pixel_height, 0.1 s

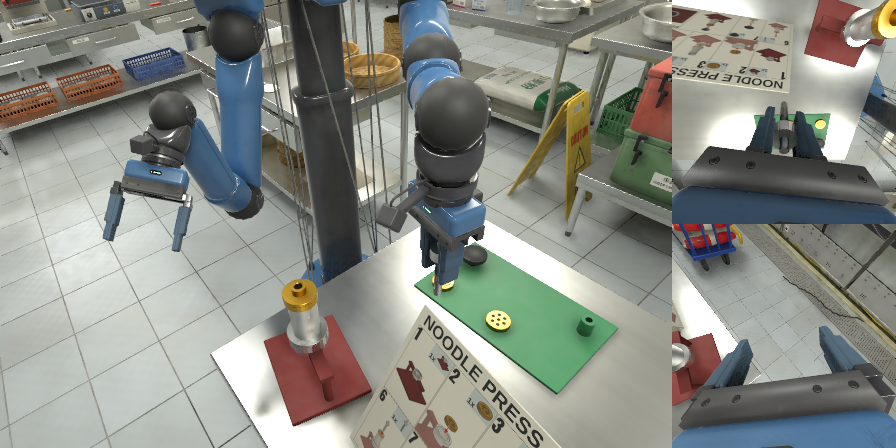R -356 444 535, -20 62 -76, -93 -35 -4, 94. L 105 434 423, 1 100 -1, -43 1 90, 27. Base. Camera 780, -6 63 77, 100 9 0

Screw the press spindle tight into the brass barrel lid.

R143238336 L402257360497485501491 B500500500
